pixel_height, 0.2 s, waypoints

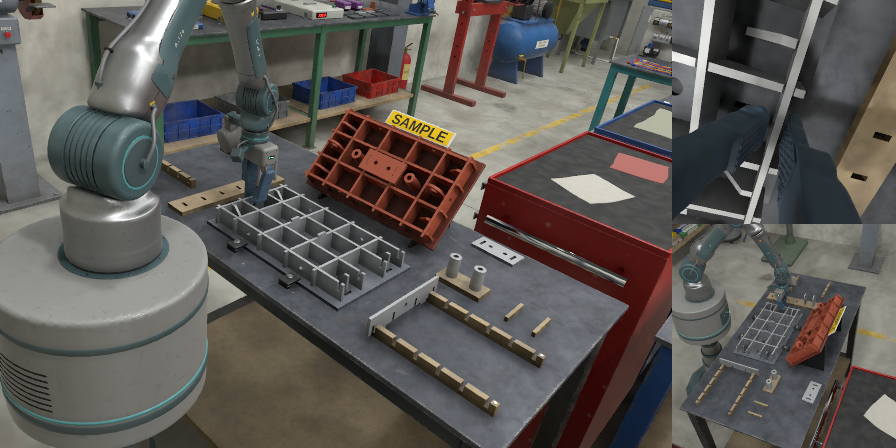R -129 651 1264, 0 100 0, -73 0 68, 15. Base. Camera 692, 6 49 87, 99 -12 0

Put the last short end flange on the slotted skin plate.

R252178088500500500500 B500500500
